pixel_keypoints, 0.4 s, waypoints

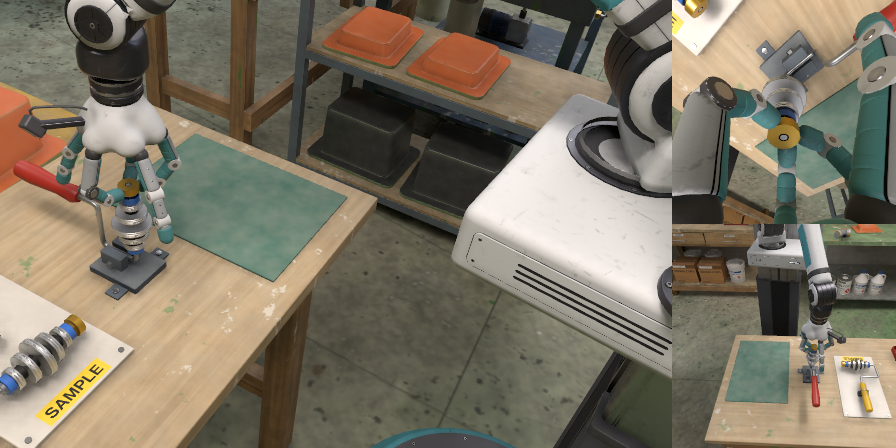R -274 -41 861, -12 75 65, 53 -51 68, 21, tips 0 -18 131, 90 -29 145, 12 14 132, -9 17 132, -93 -30 144. Base. Camera 709, 12 -75 -65

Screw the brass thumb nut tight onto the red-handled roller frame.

R285335499284455508303448490t500512492i500500500m489493491r502486491l502500501 B499500500
